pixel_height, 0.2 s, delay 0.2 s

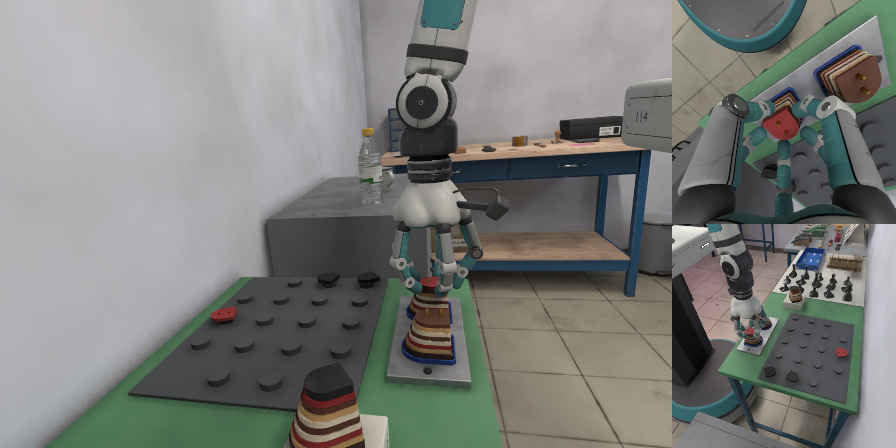R 123 240 541, 0 100 0, -98 0 20, 45, tips 0 -31 147, 28 -9 147, 18 24 146, -18 25 146, -30 -9 146. Base. Camera 303, -2 26 97, 100 9 0

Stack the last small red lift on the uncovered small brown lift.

R430264086500499500503t500499499i502500500m501502500r500500500l499500500 B500500500
